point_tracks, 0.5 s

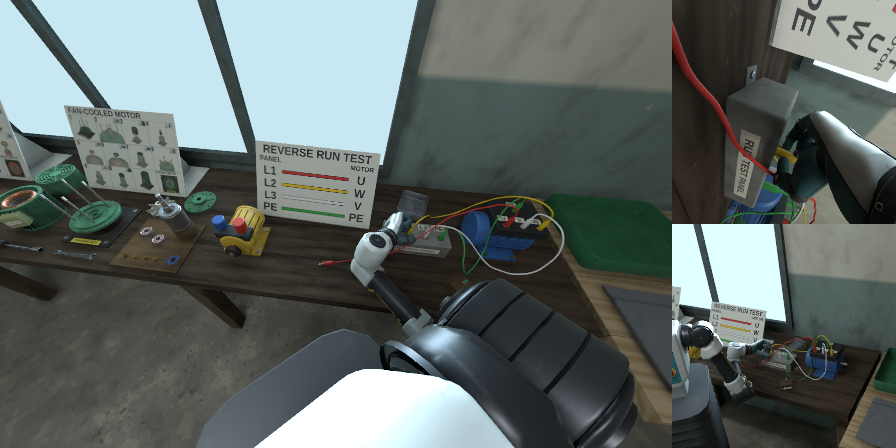R 246 28 716, 90 16 40, -14 -76 63, 3, tips 17 34 106, 19 60 107, 7 44 70, -10 41 61, -21 40 55. Base. Head -33 49. Camera 1442, 2 -63 -78
0: (381.1, 225.6, 0.668)
1: (413.2, 234.5, 0.709)
2: (410.7, 228.9, 0.723)
3: (0.017, 0.034, 0.106)
4: (0.019, 0.060, 0.107)
5: (0.007, 0.044, 0.070)
6: (-0.010, 0.041, 0.061)
7: (-0.021, 0.040, 0.055)
base: (0.000, 0.000, 0.000)
head: (-0.570, 0.856)

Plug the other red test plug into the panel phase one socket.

0: (381.7, 223.1, 0.662)
1: (414.6, 232.9, 0.700)
2: (411.3, 225.7, 0.718)
3: (0.018, 0.030, 0.107)
4: (0.017, 0.064, 0.108)
5: (0.007, 0.043, 0.074)
6: (-0.010, 0.040, 0.066)
7: (-0.021, 0.039, 0.059)
base: (0.000, 0.000, 0.001)
